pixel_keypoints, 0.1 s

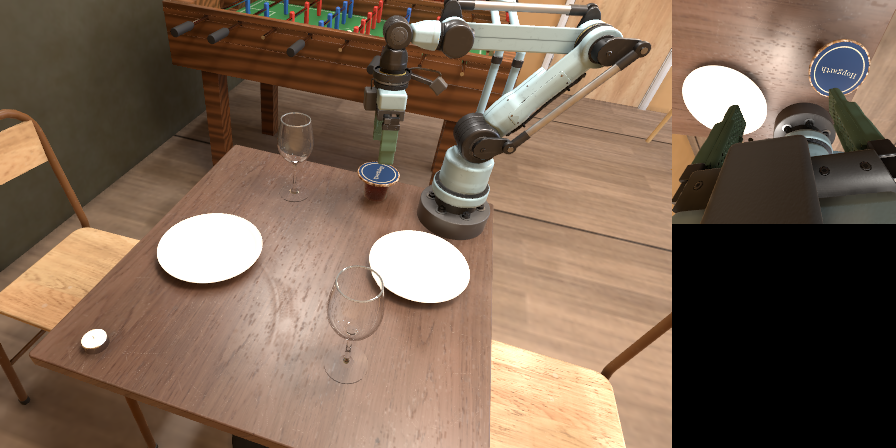R 95 -158 865, -5 80 60, -3 -60 80, 94. Camera 614, 8 -76 -64

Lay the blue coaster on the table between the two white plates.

R564298562564399566548361555
